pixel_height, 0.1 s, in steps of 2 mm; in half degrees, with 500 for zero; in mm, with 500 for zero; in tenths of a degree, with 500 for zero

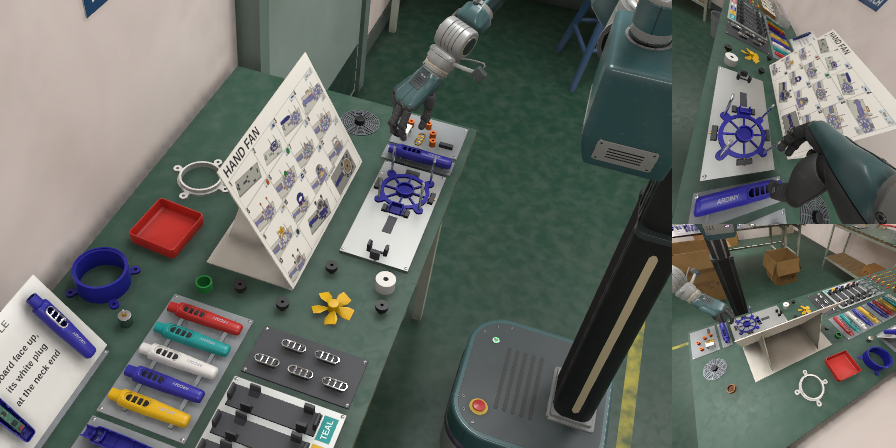R 226 1097 1366, 0 100 0, -82 0 -58, 45, tips 15 17 124, 24 76 126, 7 77 126, -10 40 66, -21 39 60. Base. Camera 1963, 4 72 69, 100 -5 0

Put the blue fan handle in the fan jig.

R414130429500480500499t500500500i500500500m500500500r500499499l501500499 B500500500
